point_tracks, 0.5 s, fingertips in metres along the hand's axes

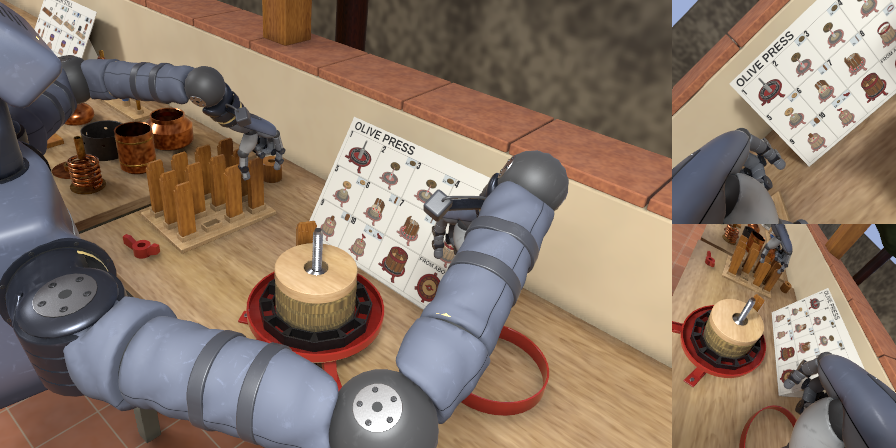R 162 63 837, -4 83 56, -27 -55 79, 49, tips 15 3 125, 15 90 125, 6 44 75, -10 40 66, -22 39 60. L -153 -115 1241, -4 83 56, -79 32 -52, 39, tips 15 -9 125, 15 -84 126, 6 -44 74, -10 -40 66, -22 -40 59. Base. Camera 833, 4 -83 -56
0: (464.9, 194.4, 0.770)
1: (461.6, 283.0, 0.810)
2: (440.6, 253.2, 0.864)
3 thumb: (0.015, 0.003, 0.125)
4 index: (0.015, 0.090, 0.125)
5 middle: (0.006, 0.044, 0.075)
6 ring: (-0.010, 0.040, 0.066)
7 little: (-0.022, 0.039, 0.060)
10: (259.2, 114.1, 1.174)
11: (248.8, 171.7, 1.225)
12: (273.3, 164.0, 1.256)
13 thumb: (0.015, -0.009, 0.125)
14 index: (0.015, -0.084, 0.126)
15 middle: (0.006, -0.044, 0.074)
16 ring: (-0.010, -0.040, 0.066)
17 little: (-0.022, -0.040, 0.059)
base: (0.000, 0.000, 0.000)

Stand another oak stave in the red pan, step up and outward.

0: (465.2, 194.5, 0.770)
1: (461.9, 283.1, 0.810)
2: (440.9, 253.3, 0.864)
3 thumb: (0.016, 0.003, 0.125)
4 index: (0.015, 0.090, 0.126)
7 little: (-0.021, 0.039, 0.059)
10: (237.4, 105.6, 1.259)
11: (240.2, 162.5, 1.303)
12: (239.9, 149.9, 1.351)
15 middle: (0.007, -0.044, 0.073)
17 little: (-0.021, -0.040, 0.058)
